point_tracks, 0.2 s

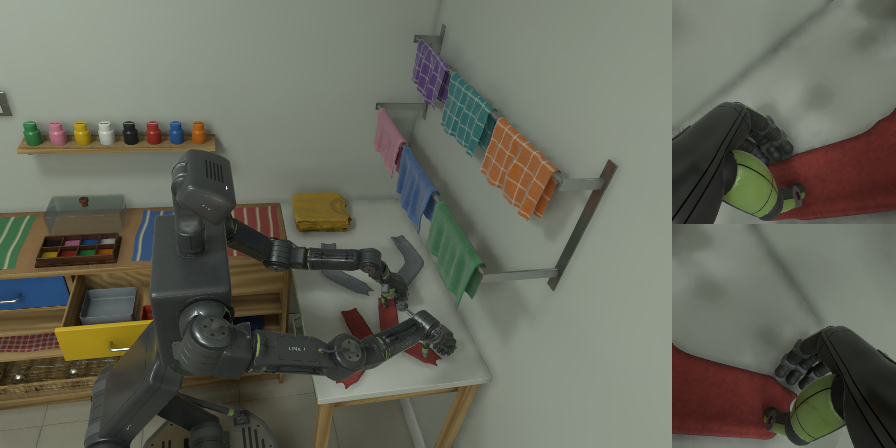R 294 388 1514, -10 80 60, 78 -31 54, 32, tips 15 23 124, 21 70 125, 4 71 126, -12 71 122, -28 73 109. L 191 269 1663, -10 79 60, -96 8 -27, 32, tips 15 -23 124, 21 -70 126, 4 -70 125, -13 -71 122, -27 -73 109. Base. Camera 1383, 10 -79 -60
0: (439.4, 323.0, 1.443)
1: (424.9, 353.2, 1.500)
2: (436.4, 345.5, 1.529)
3: (0.015, 0.023, 0.124)
4: (0.021, 0.070, 0.125)
5: (0.004, 0.071, 0.126)
6: (-0.012, 0.071, 0.122)
7: (-0.028, 0.073, 0.109)
10: (397.9, 276.9, 1.591)
11: (384.4, 303.7, 1.656)
12: (398.8, 301.8, 1.670)
13: (0.015, -0.023, 0.124)
14: (0.021, -0.070, 0.126)
15: (0.004, -0.070, 0.125)
16: (-0.013, -0.071, 0.122)
17: (-0.027, -0.073, 0.109)
base: (0.000, 0.000, 0.000)

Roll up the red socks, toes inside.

0: (439.5, 323.3, 1.443)
1: (424.9, 353.5, 1.500)
2: (436.5, 345.8, 1.529)
5: (0.003, 0.071, 0.125)
6: (-0.012, 0.072, 0.122)
7: (-0.028, 0.074, 0.109)
10: (397.8, 277.0, 1.593)
11: (384.4, 303.9, 1.657)
12: (398.7, 301.9, 1.672)
13: (0.014, -0.023, 0.124)
15: (0.004, -0.071, 0.125)
16: (-0.013, -0.072, 0.122)
17: (-0.027, -0.074, 0.109)
